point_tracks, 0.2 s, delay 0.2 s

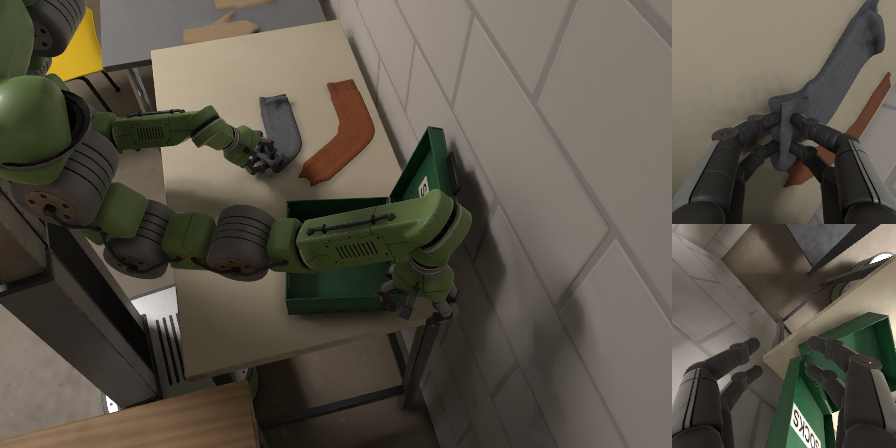R 138 140 968, 0 56 83, -91 -33 23, 52, tips 18 -34 146, 18 34 147, -18 34 146, -18 -34 146. L -186 -171 1426, 38 15 91, 53 -85 -8, 9, tips 18 14 147, 18 -12 147, -18 -12 147, -18 12 147. Base. Camera 1119, -1 -56 -83
0: (423.1, 270.0, 0.868)
1: (434.2, 311.4, 0.960)
2: (394.9, 296.1, 0.976)
3: (0.018, -0.034, 0.146)
4: (0.018, 0.034, 0.147)
5: (-0.018, 0.034, 0.146)
6: (-0.018, -0.034, 0.146)
10: (237.0, 143.0, 1.317)
11: (265.4, 151.4, 1.425)
12: (259.4, 161.2, 1.427)
13: (0.018, 0.014, 0.147)
14: (0.018, -0.012, 0.147)
15: (-0.018, -0.012, 0.147)
16: (-0.018, 0.012, 0.147)
base: (0.000, 0.000, 0.000)

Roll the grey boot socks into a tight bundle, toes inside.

0: (423.2, 269.9, 0.869)
1: (434.3, 311.3, 0.960)
2: (395.0, 296.1, 0.976)
6: (-0.018, -0.034, 0.147)
10: (242.8, 116.1, 1.310)
11: (266.4, 139.5, 1.416)
12: (262.6, 146.0, 1.412)
13: (0.018, 0.006, 0.147)
14: (0.018, -0.004, 0.147)
15: (-0.018, -0.004, 0.147)
16: (-0.018, 0.003, 0.147)
